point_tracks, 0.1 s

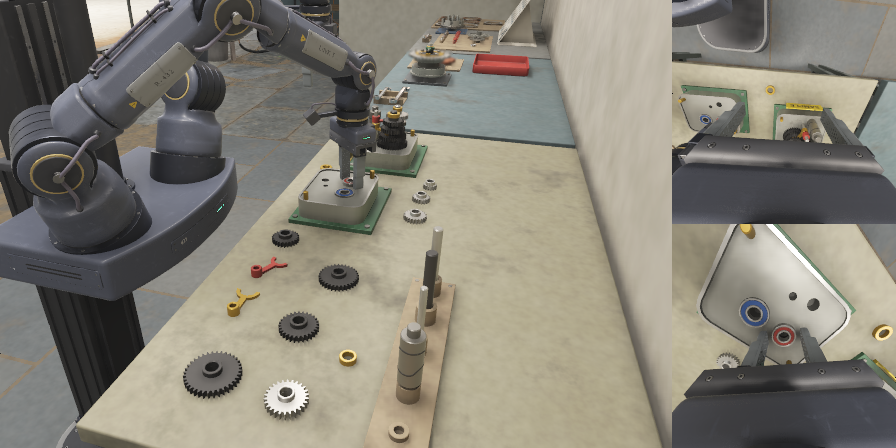R 32 -96 1097, 0 87 49, -47 -43 77, 46. L -45 -346 1212, 0 87 49, 29 -47 84, 110. Base. Camera 1358, 0 -87 -49
0: (351.3, 121.8, 1.039)
1: (358.4, 182.9, 1.072)
2: (342.9, 171.5, 1.123)
10: (314.8, 18.9, 1.153)
11: (324.1, 67.8, 1.266)
12: (306.1, 80.6, 1.158)
base: (0.000, 0.000, 0.000)

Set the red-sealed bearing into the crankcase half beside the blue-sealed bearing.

0: (350.9, 118.5, 1.034)
1: (357.9, 180.0, 1.067)
2: (342.4, 168.7, 1.118)
10: (314.7, 18.9, 1.153)
11: (324.0, 67.8, 1.266)
12: (306.1, 80.6, 1.157)
